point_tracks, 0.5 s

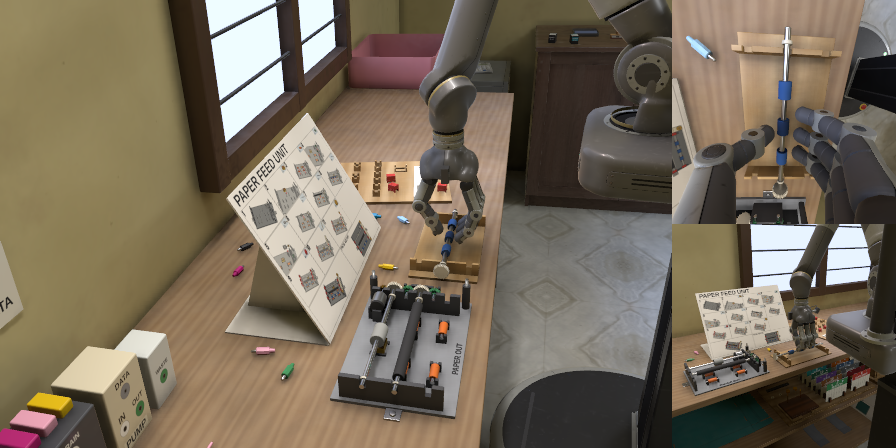R 232 3 1325, 9 89 45, 96 4 -28, 25, tips 0 -25 176, 30 23 178, 0 23 178, -30 23 178. Base. Camera 686, -6 -88 -46
0: (447.9, 170.0, 1.271)
1: (437.7, 223.9, 1.331)
2: (459.8, 224.8, 1.319)
3: (0.000, -0.025, 0.176)
4: (0.030, 0.023, 0.178)
5: (0.000, 0.023, 0.178)
6: (-0.030, 0.023, 0.178)
base: (0.000, 0.000, 0.000)

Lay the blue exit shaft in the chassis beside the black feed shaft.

0: (447.7, 177.8, 1.278)
1: (437.6, 231.0, 1.339)
2: (459.3, 232.0, 1.326)
3: (0.000, -0.023, 0.176)
4: (0.030, 0.021, 0.178)
5: (0.000, 0.021, 0.178)
6: (-0.030, 0.021, 0.178)
